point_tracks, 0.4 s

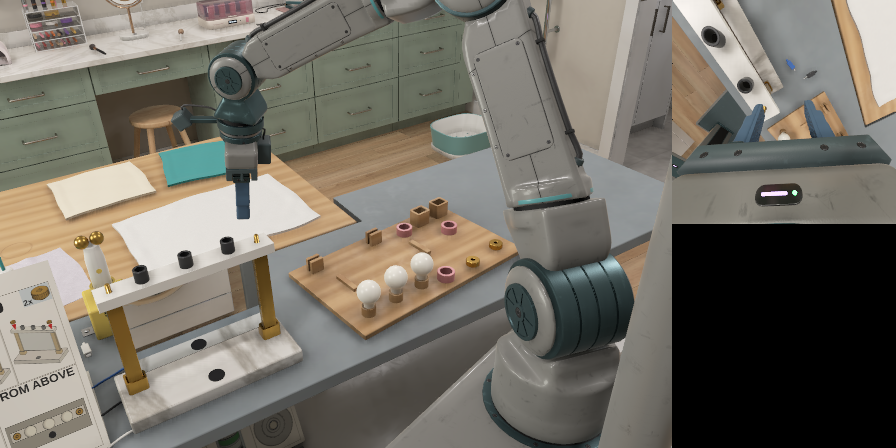R -152 -38 997, -6 80 59, -13 -60 79, 53. Camera 759, -5 -86 -51
0: (240.0, 134.4, 0.925)
1: (242.2, 212.6, 0.968)
2: (241.9, 187.2, 1.026)

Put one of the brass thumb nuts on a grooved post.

0: (302.4, 116.9, 0.986)
1: (289.7, 185.7, 1.044)
2: (301.9, 161.9, 1.094)
